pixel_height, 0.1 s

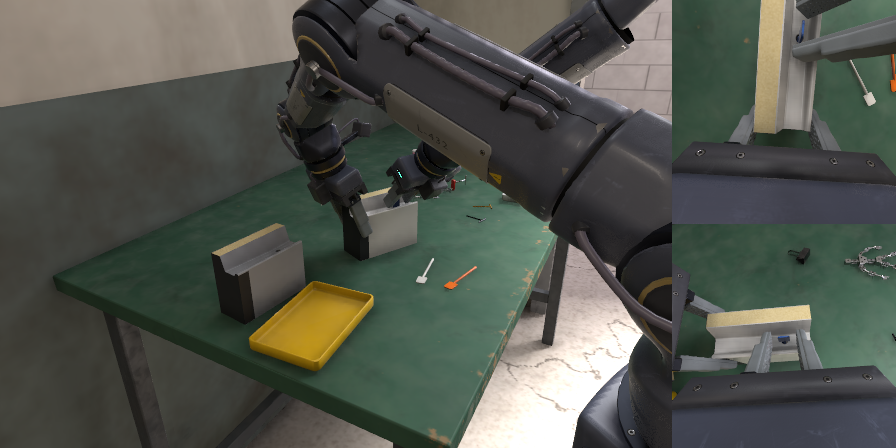R 100 308 818, -36 71 60, 86 0 51, 30. L 18 342 788, 33 93 19, 51 0 -86, 56. Camera 405, -2 40 92, 100 5 0

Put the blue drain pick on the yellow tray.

R398197096501499501470 L354222063500500500490
